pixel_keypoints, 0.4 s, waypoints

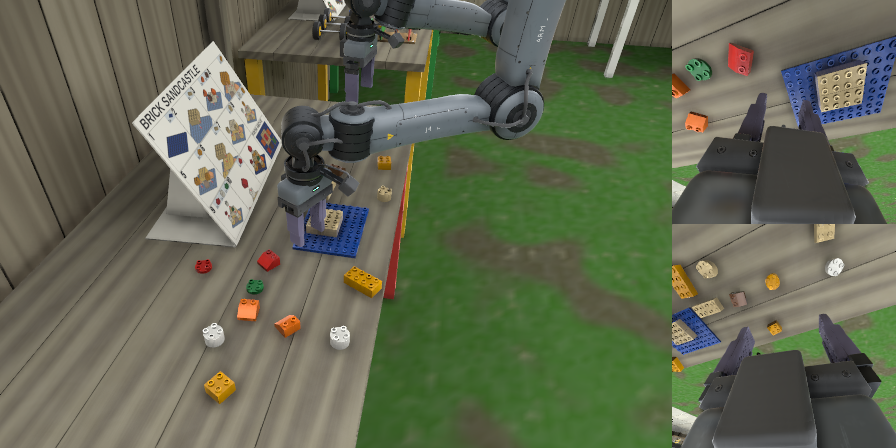R 56 -319 1199, 0 79 62, 37 -57 73, 94. L -54 13 956, 0 78 62, 64 -48 60, 48. Base. Camera 660, 0 -79 -62

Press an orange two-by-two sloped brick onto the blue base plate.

R524223500 L424485400449562393411571423 B500500500
